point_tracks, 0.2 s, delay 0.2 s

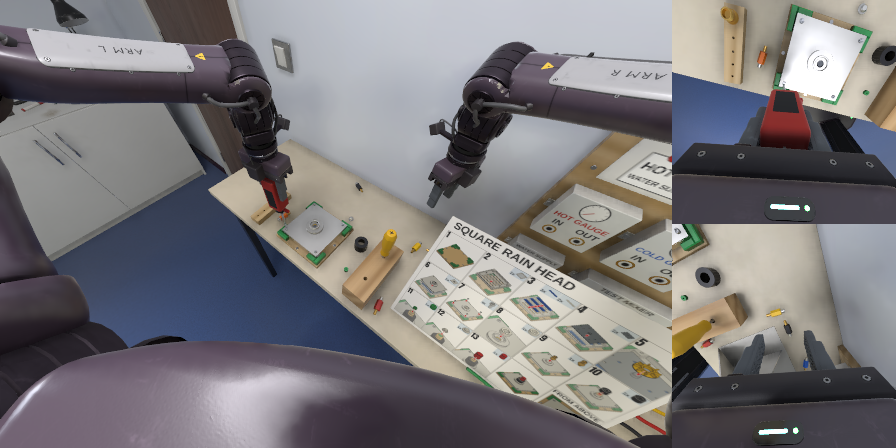R 265 -67 570, 1 58 81, 84 -44 31, 50. L -159 -83 583, -1 59 81, 86 41 -29, 42. Base. Camera 634, 0 -58 -81
0: (460.6, 157.9, 0.472)
1: (429.6, 202.2, 0.559)
2: (448.7, 191.0, 0.581)
10: (262.3, 152.2, 0.486)
11: (283.5, 195.5, 0.575)
12: (264.8, 186.7, 0.592)
base: (0.000, 0.000, 0.000)

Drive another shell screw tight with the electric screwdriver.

0: (460.4, 158.1, 0.473)
1: (429.5, 202.4, 0.560)
2: (448.5, 191.2, 0.582)
10: (264.1, 147.4, 0.483)
11: (283.5, 190.9, 0.573)
12: (267.8, 183.6, 0.588)
